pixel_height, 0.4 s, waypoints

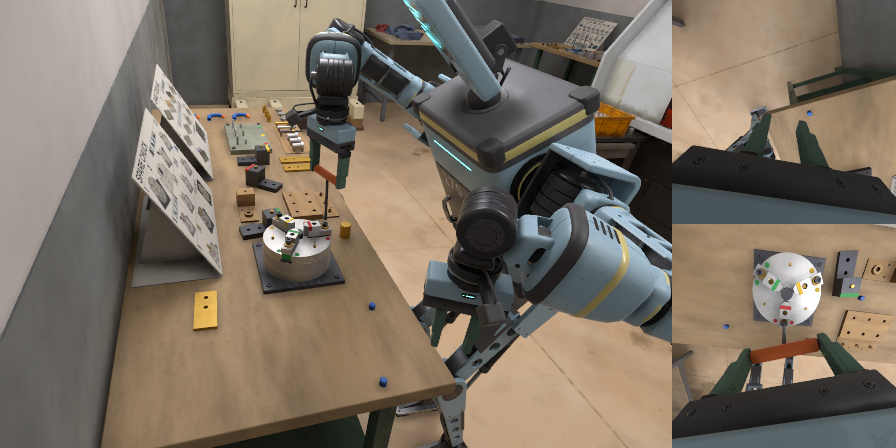R 13 421 879, 0 100 0, -59 0 81, 89. L 208 479 463, 0 100 0, -97 0 23, 36. Base. Camera 661, 4 53 85, 100 -8 0

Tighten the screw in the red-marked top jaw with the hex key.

R328173243501393500490 L451339182
